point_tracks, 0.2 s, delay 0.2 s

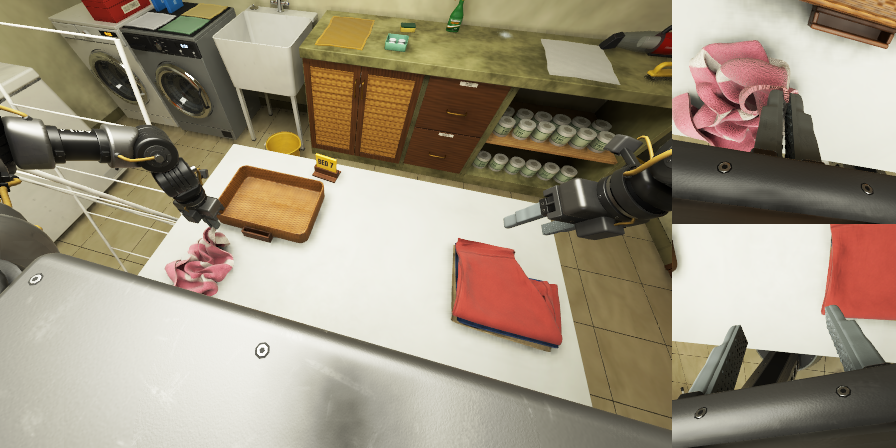R 349 2 440, -19 29 94, 98 16 15, 70. L -372 1 749, 0 52 85, 97 22 -14, 5. Base. Head 15 58. Camera 789, 0 -53 -85
0: (614.1, 198.3, 0.327)
1: (508.1, 219.9, 0.434)
2: (551.5, 227.9, 0.447)
10: (193.8, 199.3, 0.647)
11: (216.8, 224.1, 0.748)
12: (209.5, 222.3, 0.751)
base: (0.000, 0.000, 0.000)
head: (0.262, 1.012)

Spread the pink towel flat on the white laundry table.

0: (622.5, 202.6, 0.325)
1: (509.7, 217.8, 0.425)
2: (547.0, 221.1, 0.450)
10: (180.6, 183.1, 0.571)
11: (206.3, 212.5, 0.673)
12: (199.3, 211.5, 0.674)
head: (0.260, 1.013)
